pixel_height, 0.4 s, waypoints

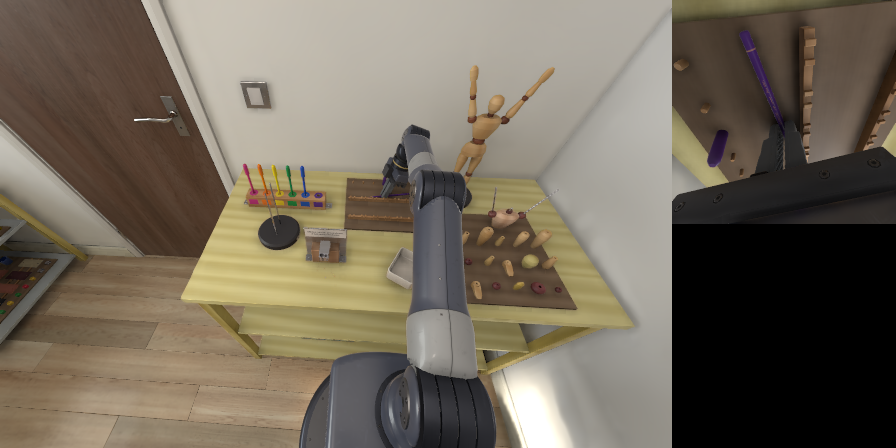R 180 639 683, -30 95 -9, 13 -6 -99, 6. Base. Head 4 50. Camera 662, 0 77 64, 100 0 0

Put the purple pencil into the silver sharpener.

R385187051501500500494 B500500500 E500499
